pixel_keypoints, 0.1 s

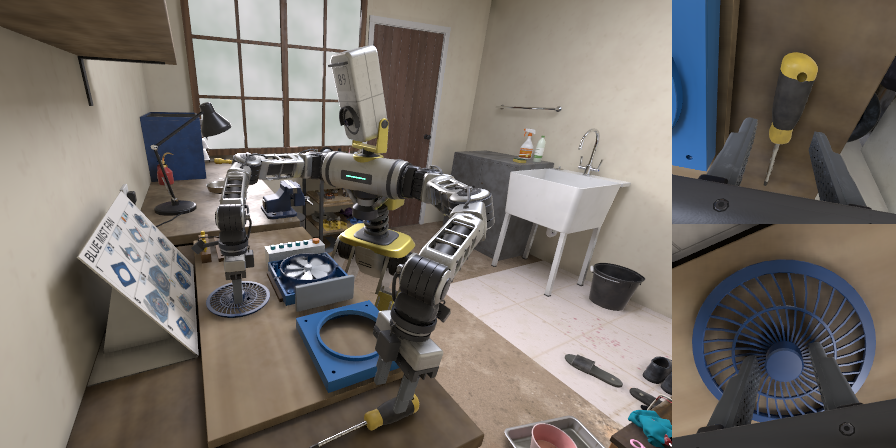R -254 179 828, -3 93 37, -29 -36 89, 45. L 92 278 533, -19 94 29, 41 34 -85, 48. Base. Camera 514, 3 -93 -36

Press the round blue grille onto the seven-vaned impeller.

R398539501402606517402595486 L572656500
